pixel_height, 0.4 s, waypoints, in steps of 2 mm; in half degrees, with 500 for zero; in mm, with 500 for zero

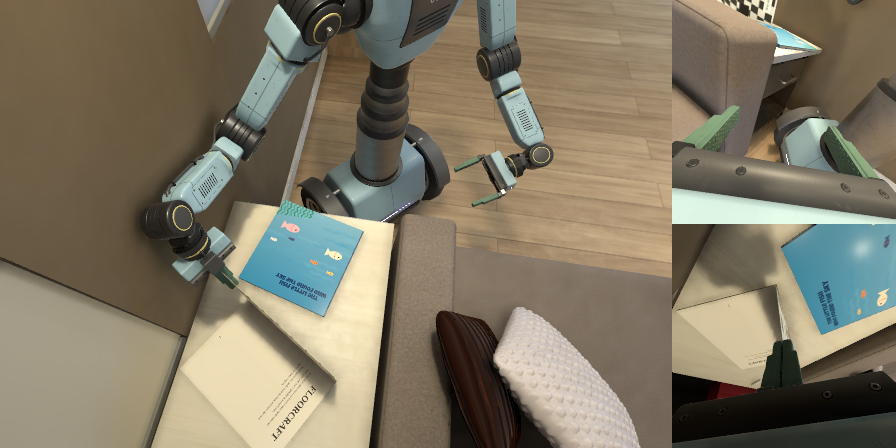R -246 773 241, 34 90 -28, 65 -1 76, 0. L 375 928 582, -92 29 -28, -32 -11 94, 110. Camera 1505, -2 90 44, 100 2 0

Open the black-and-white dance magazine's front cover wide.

R230281366500500500511 L466185288
